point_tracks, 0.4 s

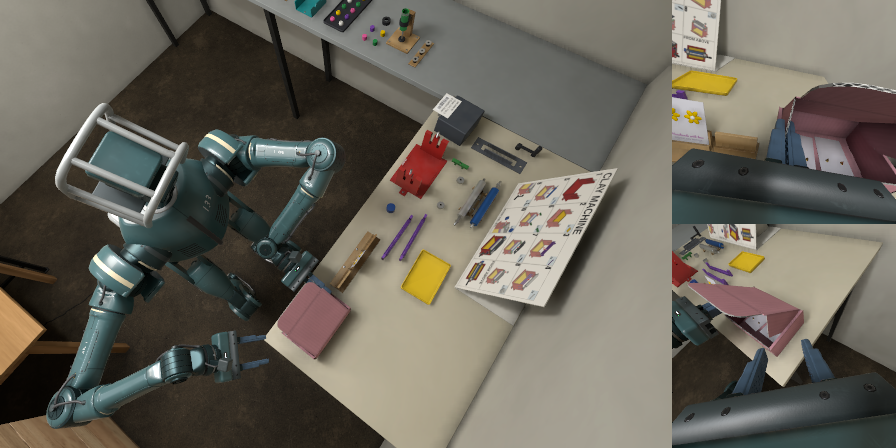R -193 327 918, 77 6 63, 19 93 -32, 48. L -28 195 1013, 77 63 4, -61 76 -20, 1. Base. Camera 1949, -6 -33 -94
0: (215.3, 357.2, 0.842)
1: (259.2, 335.4, 0.929)
2: (262.4, 362.6, 0.907)
10: (292.5, 264.8, 1.008)
11: (322.8, 294.0, 1.010)
12: (327.4, 288.1, 1.015)
base: (0.000, 0.000, 0.000)

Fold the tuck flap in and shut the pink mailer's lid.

0: (228.1, 360.3, 0.779)
1: (264.8, 331.5, 0.884)
2: (275.3, 357.5, 0.862)
10: (292.5, 264.8, 1.008)
11: (323.0, 293.8, 1.011)
12: (327.3, 288.2, 1.015)
